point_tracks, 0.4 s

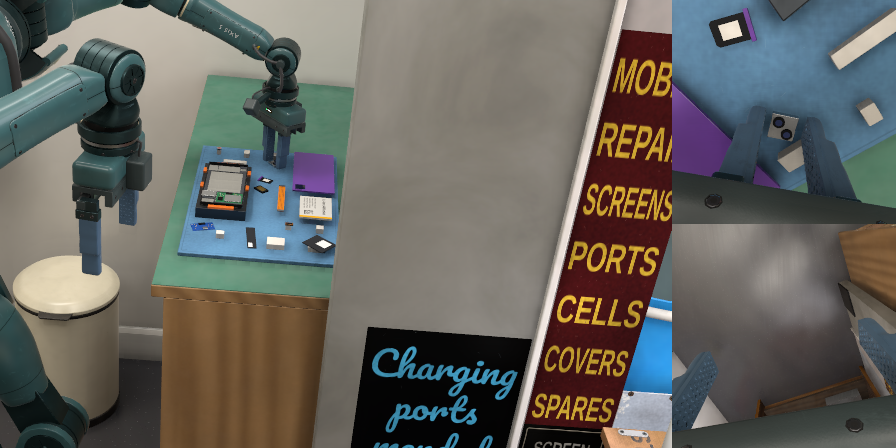R -265 17 1191, -10 87 48, 16 -47 87, 110. L -120 -128 1977, -11 87 49, -65 -43 62, 30. Base. Camera 880, 10 -87 -48
0: (109.0, 144.9, 1.133)
1: (89.2, 265.0, 1.135)
2: (128.3, 212.0, 1.248)
10: (278.6, 100.5, 1.919)
11: (266.0, 152.3, 1.993)
12: (281.7, 162.3, 1.962)
base: (0.000, 0.000, 0.000)

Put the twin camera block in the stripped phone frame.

10: (278.5, 100.6, 1.918)
11: (268.5, 154.1, 1.987)
12: (278.9, 160.7, 1.966)
